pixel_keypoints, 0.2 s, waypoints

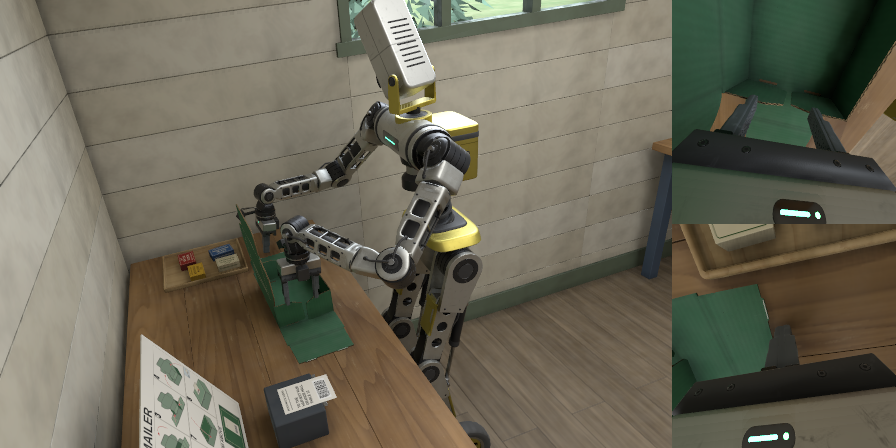R -248 88 1803, -3 92 40, -37 -38 85, 0. L -96 201 1409, 5 90 44, 93 -20 31, 71. Base. Camera 892, -10 -89 -45

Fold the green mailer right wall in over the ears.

R429490501430538501429535501 L462557505483605506450619504 B500500500
